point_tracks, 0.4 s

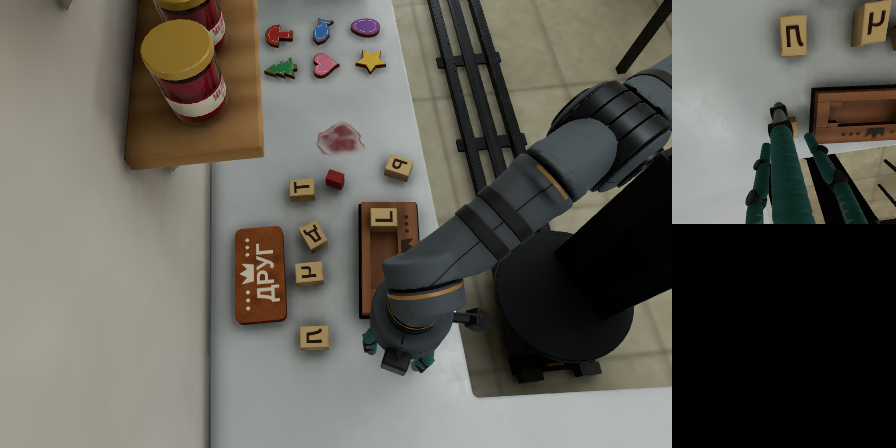R 98 190 764, 3 44 90, -64 -68 36, 69. Base. Camera 839, -2 -41 -91
0: (405.1, 323.8, 0.657)
1: (416.8, 365.3, 0.748)
2: (378.3, 322.0, 0.780)
base: (0.000, 0.000, 0.000)

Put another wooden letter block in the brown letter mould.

0: (404.8, 328.5, 0.661)
1: (414.3, 367.3, 0.756)
2: (379.4, 321.4, 0.786)
